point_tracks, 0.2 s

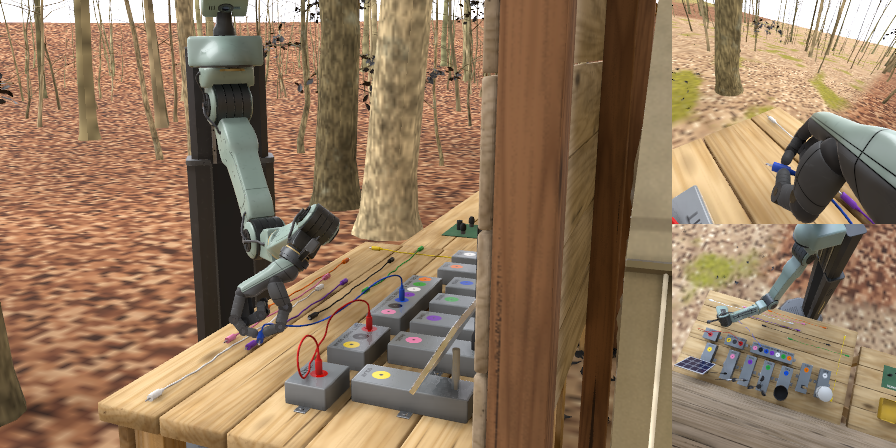R -152 227 1438, 3 99 -17, -100 3 -1, 1, tips 22 40 129, 24 67 131, 8 54 76, -14 51 68. Base. Camera 625, -2 -97 -23
0: (258.0, 277.1, 1.459)
1: (263.8, 337.1, 1.438)
2: (253.1, 337.4, 1.438)
3: (0.022, 0.040, 0.129)
4: (0.024, 0.067, 0.131)
5: (0.008, 0.054, 0.076)
6: (-0.014, 0.051, 0.068)
base: (0.000, 0.000, 0.000)

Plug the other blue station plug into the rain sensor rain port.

0: (256.1, 265.1, 1.455)
1: (269.5, 323.7, 1.447)
2: (259.6, 325.3, 1.443)
3: (0.023, 0.046, 0.126)
4: (0.025, 0.062, 0.128)
6: (-0.014, 0.050, 0.068)
